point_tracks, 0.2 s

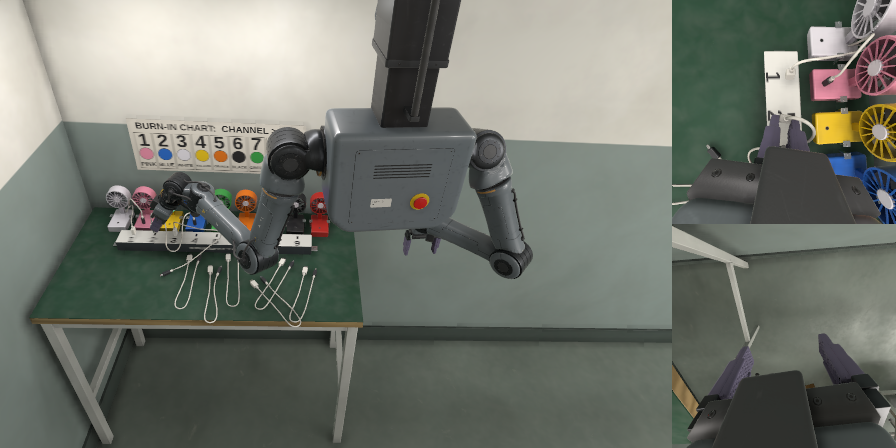R 298 92 1672, -7 77 63, 99 -5 16, 94. L -600 5 1574, -54 59 60, 17 -62 77, 15. Base. Camera 1133, 7 -77 -63
0: (425.2, 222.7, 1.597)
1: (403.4, 249.6, 1.663)
2: (434.1, 247.9, 1.682)
10: (167.5, 202.4, 1.503)
11: (158.1, 221.3, 1.587)
12: (153.2, 227.7, 1.561)
base: (0.000, 0.000, 0.000)

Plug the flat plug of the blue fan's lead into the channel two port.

0: (425.2, 222.7, 1.596)
1: (403.4, 249.6, 1.663)
2: (434.1, 247.8, 1.681)
10: (170.5, 201.3, 1.522)
11: (157.9, 222.1, 1.595)
12: (155.9, 225.9, 1.580)
